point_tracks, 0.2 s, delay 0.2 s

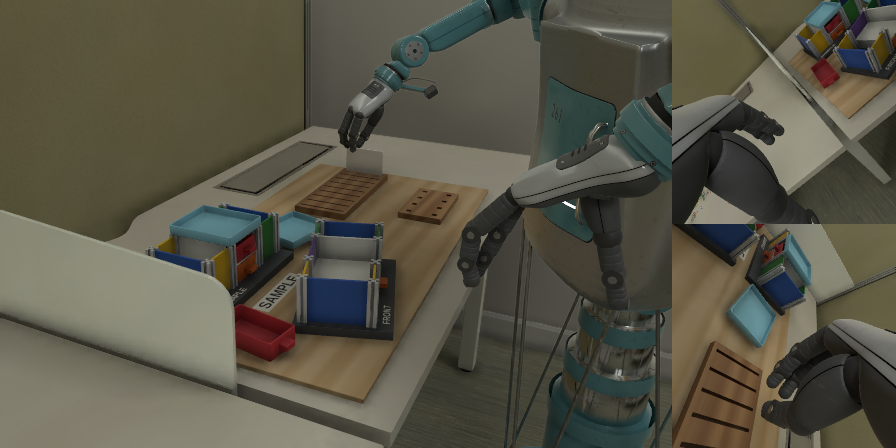R 42 -174 1340, -26 80 54, -70 23 -68, 12, tips 15 33 124, 24 60 125, 6 60 126. L 179 49 534, -1 92 40, 91 17 -37, 96, tips 15 12 123, 21 -106 124, 4 -106 125. Base. Camera 1278, 2 -92 -40
0: (370.6, 91.2, 1.275)
1: (359.4, 141.2, 1.351)
2: (349.3, 143.3, 1.329)
3: (0.015, 0.033, 0.124)
4: (0.024, 0.060, 0.125)
5: (0.006, 0.060, 0.126)
10: (566.1, 145.2, 0.485)
11: (616.5, 295.0, 0.513)
12: (475.9, 266.9, 0.555)
13: (0.015, 0.012, 0.123)
14: (0.021, -0.106, 0.124)
15: (0.004, -0.106, 0.125)
base: (0.000, 0.000, 0.000)

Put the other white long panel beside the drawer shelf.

0: (378.7, 86.4, 1.363)
1: (364.2, 133.4, 1.436)
2: (357.0, 135.9, 1.410)
5: (0.006, 0.060, 0.125)
10: (566.2, 144.8, 0.485)
11: (616.6, 294.6, 0.513)
12: (476.1, 266.5, 0.555)
